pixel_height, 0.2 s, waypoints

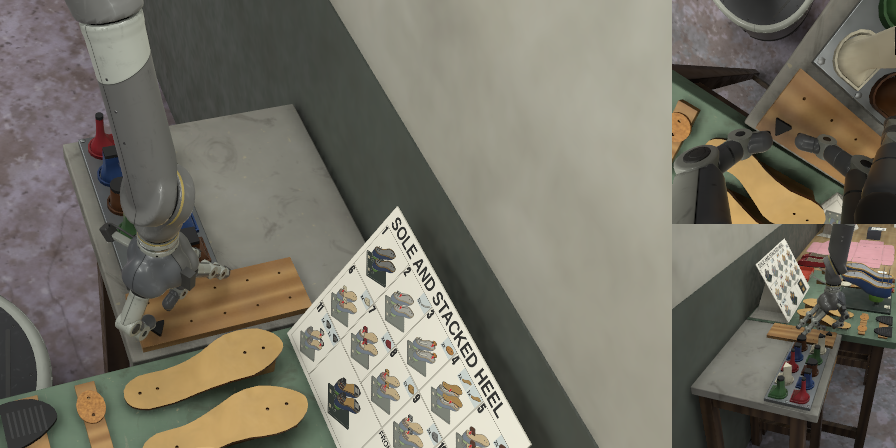R -111 1391 1030, 1 100 0, 56 -1 83, 26, tips 0 -26 158, 30 125 157, 0 24 160, -30 125 157. Base. Camera 1437, 9 74 67, 99 -12 0

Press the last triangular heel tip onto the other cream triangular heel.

R158314046500501500499t500500500i500500500m500500500r500500500 B500500500
